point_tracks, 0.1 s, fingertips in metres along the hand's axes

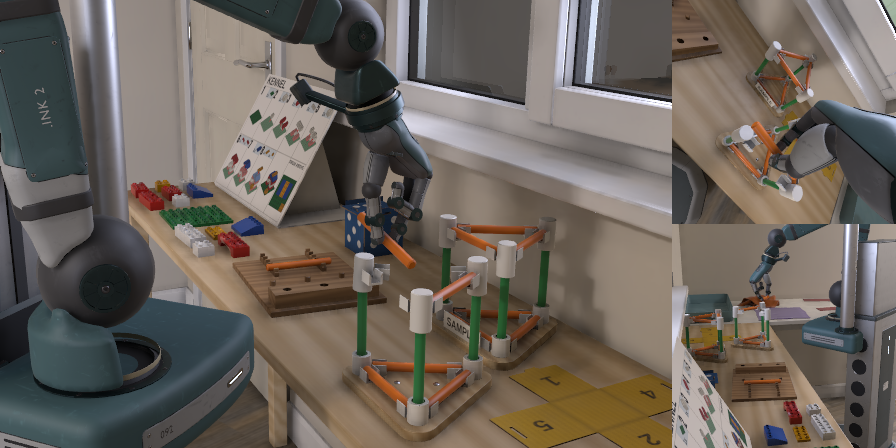R 59 12 1011, -18 98 7, 81 11 58, 1, tips 15 35 124, 16 57 125, 7 45 63. Base. Camera 1248, 0 -96 -28
0: (404.8, 131.2, 1.003)
1: (379.0, 232.2, 1.005)
2: (392.6, 233.9, 1.017)
3 thumb: (0.015, 0.035, 0.124)
4 index: (0.016, 0.057, 0.125)
5 middle: (0.007, 0.045, 0.063)
base: (0.000, 0.000, 0.000)

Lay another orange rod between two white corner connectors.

0: (412.4, 139.0, 0.987)
1: (384.6, 241.1, 0.990)
2: (398.5, 243.0, 1.001)
3 thumb: (0.017, 0.045, 0.121)
4 index: (0.018, 0.048, 0.122)
